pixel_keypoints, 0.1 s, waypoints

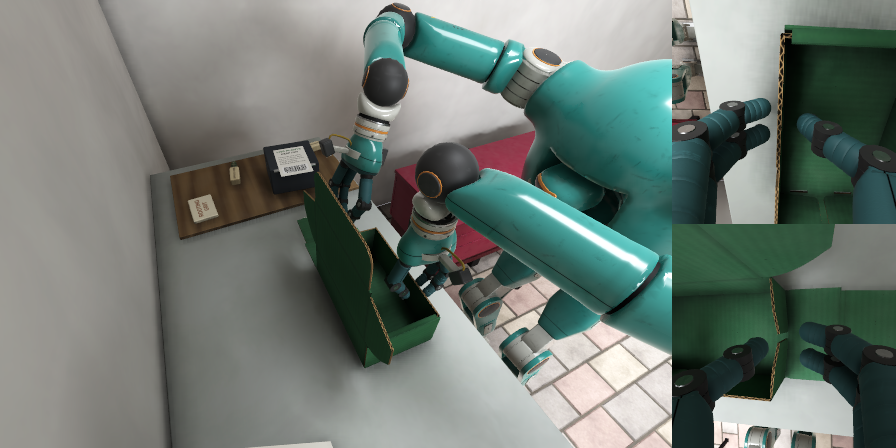R 16 -21 621, -27 88 40, -43 -48 77, 24, tips 0 -21 146, 12 20 147, -12 20 146. L 133 108 555, 1 72 70, -92 27 -27, 20, tips 0 19 146, 12 -18 147, -12 -18 147. Base. Camera 530, 0 -72 -70

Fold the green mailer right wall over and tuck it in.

R521384520514484512503470520t500500500i500500500m500500500 L590521500569598501586589498t500498500i500502500m500503500 B500500500
